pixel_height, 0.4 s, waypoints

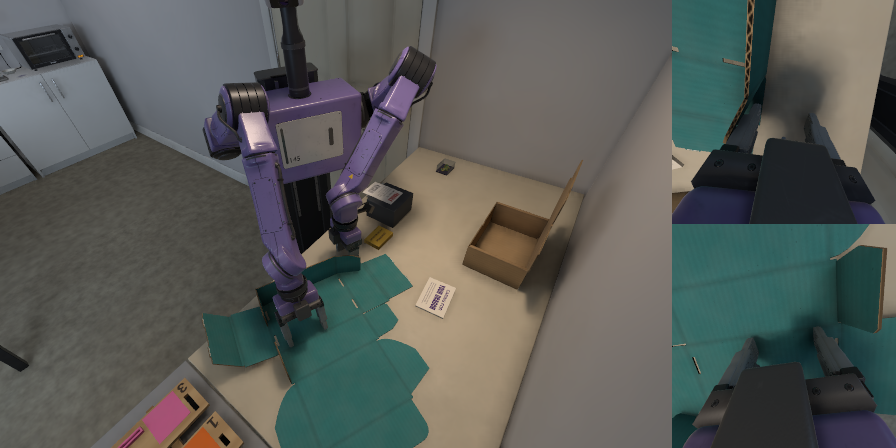R -113 707 389, 13 96 -24, -88 0 -47, 80. L -8 702 628, 0 100 0, -48 0 88, 64. Base. Camera 725, -4 68 74, 100 6 0

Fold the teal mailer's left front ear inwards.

R306332005501500500501 L340261037500500500518 B500500500
